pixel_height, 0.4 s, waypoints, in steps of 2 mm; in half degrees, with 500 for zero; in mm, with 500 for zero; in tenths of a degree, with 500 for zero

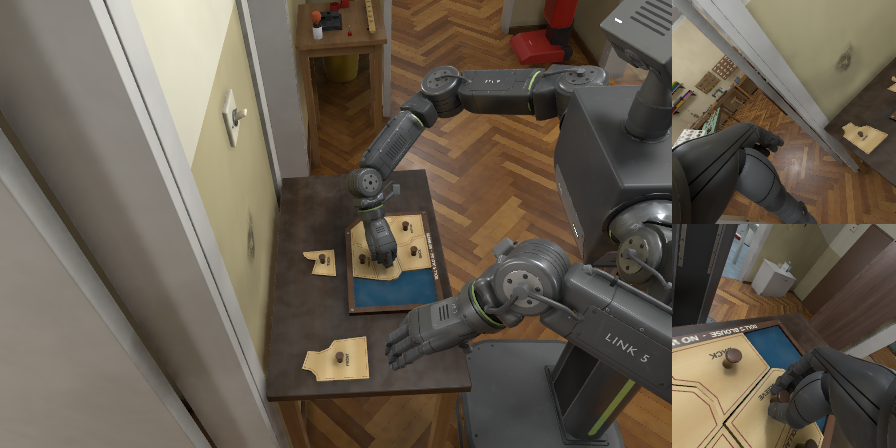R 61 976 790, 2 100 0, 34 -1 -94, 8, tips 12 25 104, 20 44 106, 5 48 105, -8 34 54, -18 33 49. L 87 631 354, 0 100 0, 100 0 -5, 81, tips 13 10 103, 18 -89 104, 3 -90 105, -11 -90 102, -24 -88 86. Base. Camera 1806, -5 73 68, 100 6 0

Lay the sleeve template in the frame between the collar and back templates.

R386258414500500500496t500502499i500498499m500499500r500500501l500500500 L429346588500500500500 B500500500
